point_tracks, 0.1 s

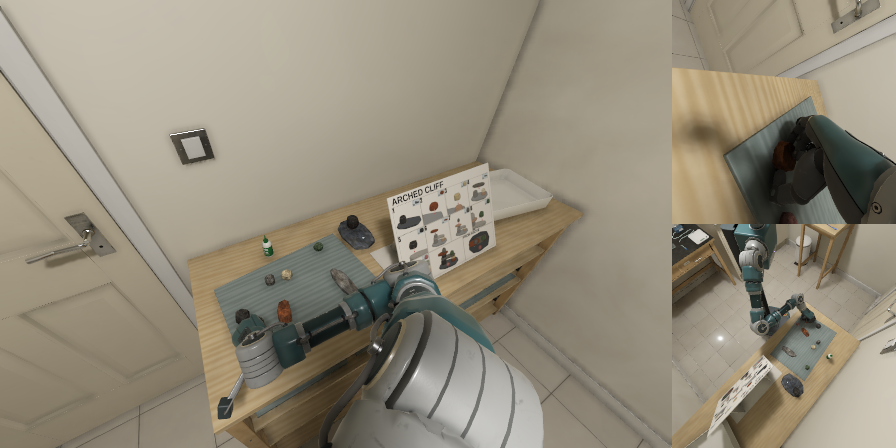R -192 308 656, 20 48 85, -84 -36 40, 25, tips 16 19 106, 16 75 108, 6 43 75, -10 40 66, -21 39 59. Base. Head -57 41. Camera 672, 0 -75 -66
0: (236.0, 337.9, 0.554)
1: (267.2, 347.3, 0.647)
2: (254.5, 337.8, 0.665)
3: (0.016, 0.019, 0.106)
4: (0.016, 0.075, 0.108)
5: (0.006, 0.043, 0.075)
6: (-0.010, 0.040, 0.066)
7: (-0.021, 0.039, 0.059)
base: (0.000, 0.000, 0.000)
head: (-1.000, 0.720)

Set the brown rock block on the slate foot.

0: (235.8, 338.2, 0.554)
1: (266.4, 347.0, 0.648)
2: (255.1, 338.5, 0.664)
3: (0.017, 0.022, 0.106)
4: (0.017, 0.071, 0.108)
6: (-0.010, 0.040, 0.065)
head: (-0.998, 0.720)
